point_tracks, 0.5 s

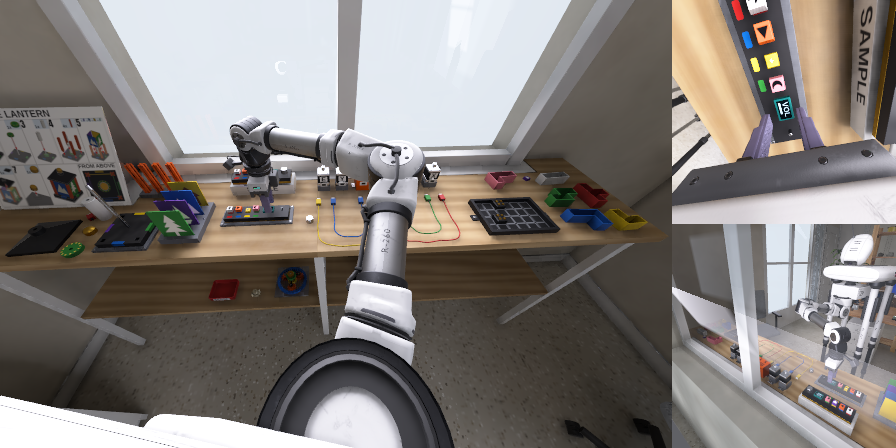R -208 -62 696, -1 68 73, -5 -73 68, 35. Base. Camera 525, 0 -67 -74
0: (258.5, 170.1, 0.608)
1: (266.6, 209.1, 0.678)
2: (269.2, 197.3, 0.715)
base: (0.000, 0.000, 0.000)

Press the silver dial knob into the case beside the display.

0: (288.1, 171.7, 0.593)
1: (293.3, 211.4, 0.662)
2: (294.6, 199.2, 0.700)
